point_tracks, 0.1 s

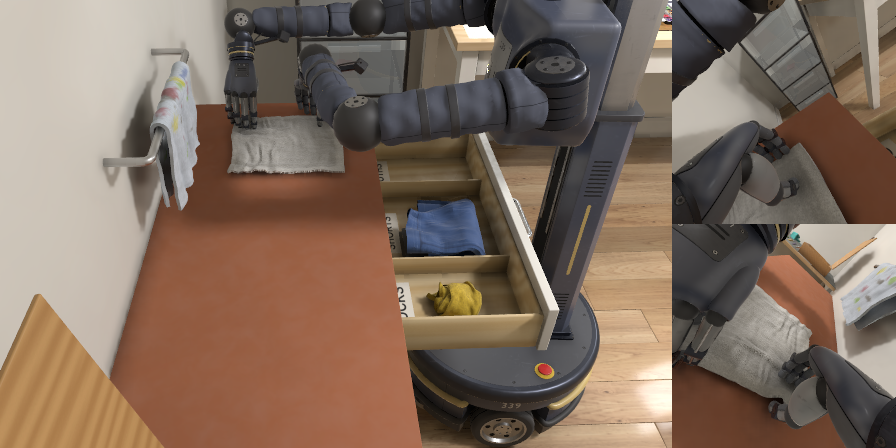R -203 -254 1547, 0 80 61, 7 60 -79, 36, tips 15 22 125, 21 73 125, 4 73 125, -13 73 121, -28 74 109. L -42 -264 1562, 0 76 65, 12 64 -76, 36, tips 15 -21 124, 21 -72 125, 4 -72 125, -12 -73 122, -27 -75 109. Base. Camera 1550, 0 -77 -63
0: (246.3, 70.9, 1.474)
1: (251.1, 112.2, 1.569)
2: (250.3, 123.2, 1.525)
3: (0.015, 0.022, 0.125)
4: (0.021, 0.073, 0.125)
5: (0.004, 0.073, 0.125)
6: (-0.013, 0.073, 0.121)
7: (-0.028, 0.074, 0.109)
10: (317.1, 69.4, 1.484)
11: (319.1, 120.6, 1.541)
12: (316.8, 108.6, 1.583)
13: (0.015, -0.021, 0.124)
14: (0.021, -0.072, 0.125)
15: (0.004, -0.072, 0.125)
16: (-0.012, -0.073, 0.122)
17: (-0.027, -0.075, 0.109)
base: (0.000, 0.000, 0.000)

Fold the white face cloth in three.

0: (246.4, 72.4, 1.475)
1: (251.1, 113.6, 1.570)
2: (250.3, 124.5, 1.526)
5: (0.004, 0.072, 0.125)
7: (-0.027, 0.074, 0.109)
10: (317.1, 70.7, 1.486)
11: (319.1, 121.8, 1.543)
12: (316.8, 109.8, 1.585)
14: (0.021, -0.072, 0.126)
15: (0.005, -0.073, 0.126)
17: (-0.027, -0.074, 0.109)
